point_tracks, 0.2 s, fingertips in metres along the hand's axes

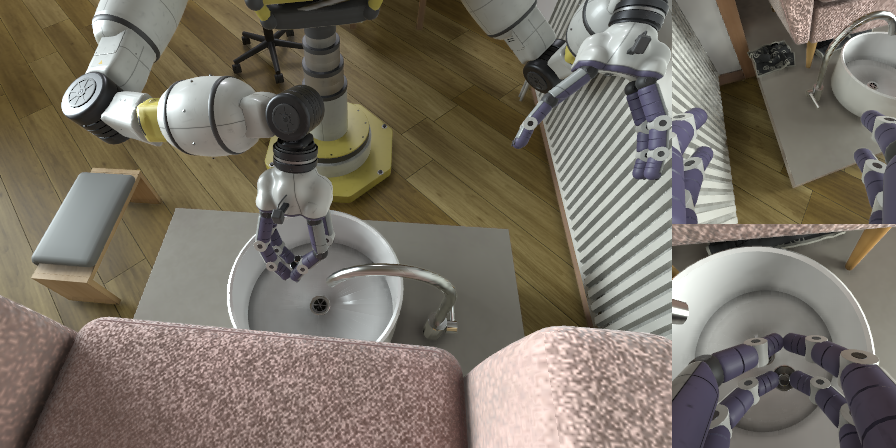R -93 88 863, -7 85 53, -98 -16 13, 0, tips 29 -12 234, 29 11 234, -29 20 235, -29 -20 235. L 495 -144 779, -26 94 22, -90 -32 29, 202, tips 29 117 235, 29 -117 234, -29 -117 234, -29 117 234. Camera 982, -4 -53 -85
0: (293.7, 216.3, 0.800)
1: (297.4, 263.2, 0.862)
2: (288.8, 261.7, 0.864)
3 thumb: (0.029, -0.012, 0.234)
4 index: (0.029, 0.011, 0.234)
5 middle: (-0.029, 0.020, 0.235)
6 ring: (-0.029, -0.020, 0.235)
10: (605.8, 91.1, 0.752)
11: (523.5, 137.5, 0.811)
12: (643.5, 166.9, 0.746)
13 thumb: (0.029, 0.117, 0.235)
14 index: (0.029, -0.117, 0.234)
15 middle: (-0.029, -0.117, 0.234)
16 ring: (-0.029, 0.117, 0.234)

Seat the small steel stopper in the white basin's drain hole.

0: (304.7, 235.0, 0.828)
1: (307.9, 279.6, 0.888)
2: (299.6, 278.0, 0.891)
3 thumb: (0.029, -0.011, 0.233)
4 index: (0.029, 0.008, 0.232)
5 middle: (-0.029, 0.015, 0.233)
6 ring: (-0.029, -0.015, 0.233)
10: (606.1, 90.7, 0.752)
11: (523.7, 137.0, 0.811)
12: (643.6, 166.6, 0.746)
